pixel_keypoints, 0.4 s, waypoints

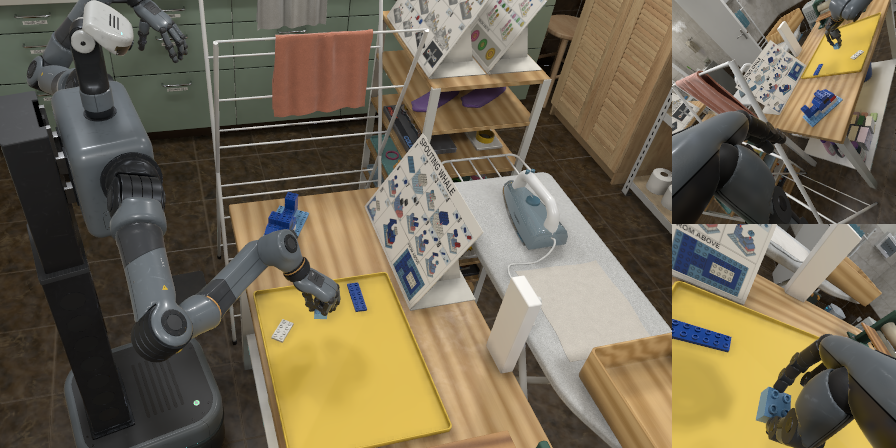R -37 207 1589, -7 74 67, 97 22 -13, 14, tips 15 25 123, 25 66 125, 6 45 64, -13 42 57. L -499 -487 1831, -7 73 68, -92 -30 24, 96, tips 17 13 122, 29 -106 123, 6 -107 125, -18 -107 121. Base. Camera 2129, 7 -73 -68

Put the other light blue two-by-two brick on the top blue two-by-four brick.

R472516545467567540475565546t504519495i498481494m500500500r500499500 L318181500 B500500500
